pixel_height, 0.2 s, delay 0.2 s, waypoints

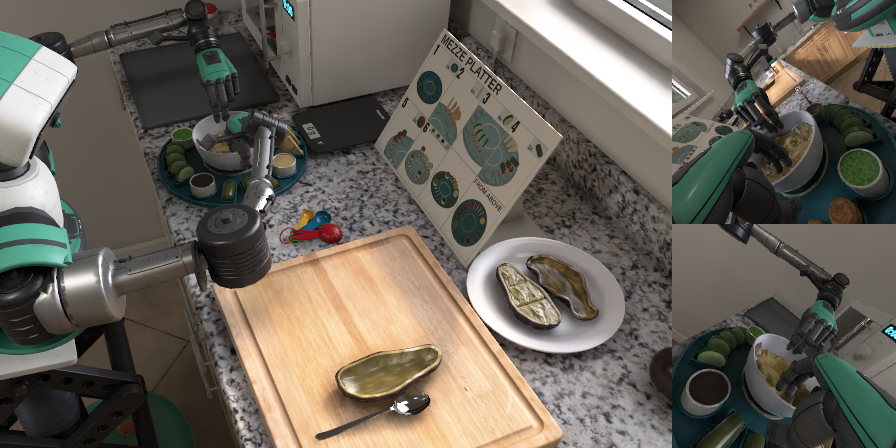R -202 899 1199, -11 97 24, -37 -26 89, 36, tips 15 22 125, 24 72 125, 6 72 125, -10 40 66, -21 39 60. L -266 895 1351, 11 96 -24, -37 26 89, 36, tips 14 -22 124, 24 -73 125, 6 -73 125, -10 -41 66, -21 -40 59. Base. Camera 973, 0 67 74, 100 0 0

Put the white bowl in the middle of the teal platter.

R237138116500500500499t500501500i500501500m500500500r500500500l500500500 L214096120499499501499t500499500i500500501m500500499r500500500l500500500 B500500500
